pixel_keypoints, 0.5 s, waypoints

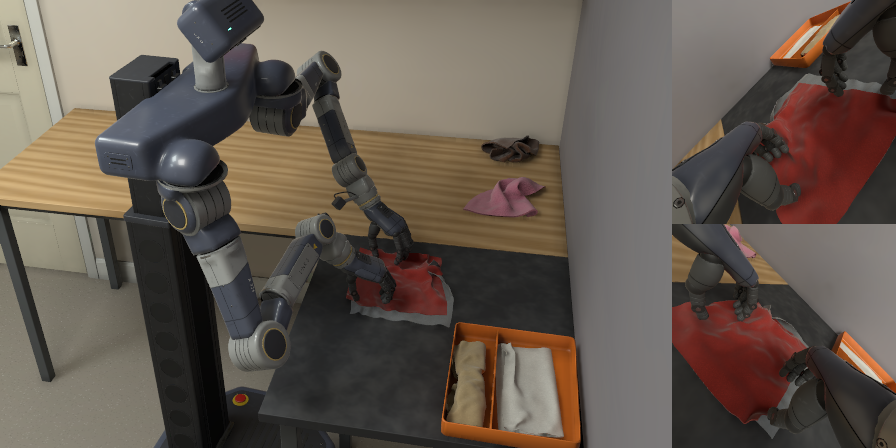R 78 163 1777, 6 82 58, 99 -12 7, 47, tips 15 16 125, 21 78 125, 4 78 126, -13 78 122, -28 81 109. L 129 81 1917, 3 87 49, -86 -23 46, 47, tips 15 -16 125, 21 -77 125, 4 -78 125, -12 -79 122, -27 -80 109. Base. Camera 1129, -1 -84 -54

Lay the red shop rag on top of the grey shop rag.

R532552507517615506548609507t500500500i500500500m500500500r500500500l500500500 L550493502539549502559558504t500500500i500501500m500500500r500500500l500500500 B500500500
